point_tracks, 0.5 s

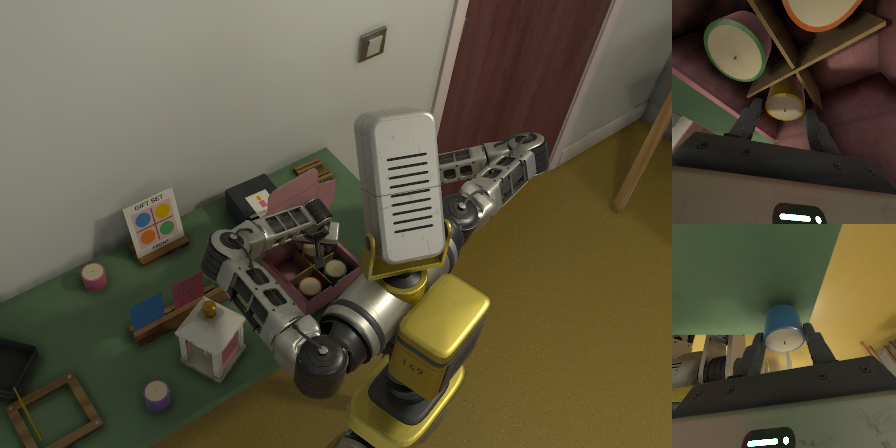R 201 50 1986, 21 77 61, 58 -60 55, 53. L -54 53 1955, -4 34 94, -99 -10 -1, 59. Base. Camera 1592, 7 -64 -76
0: (408.1, 205.6, 1.913)
1: (407.7, 252.0, 1.966)
2: (423.0, 234.3, 2.006)
10: (313.8, 228.1, 1.843)
11: (297.2, 242.9, 1.955)
12: (329.1, 246.1, 1.956)
base: (0.000, 0.000, 0.000)

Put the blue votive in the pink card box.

0: (391.2, 196.2, 1.858)
1: (400.2, 240.7, 1.919)
2: (404.4, 219.9, 1.963)
10: (306.9, 213.4, 1.754)
11: (287.5, 233.2, 1.859)
12: (316.6, 230.6, 1.871)
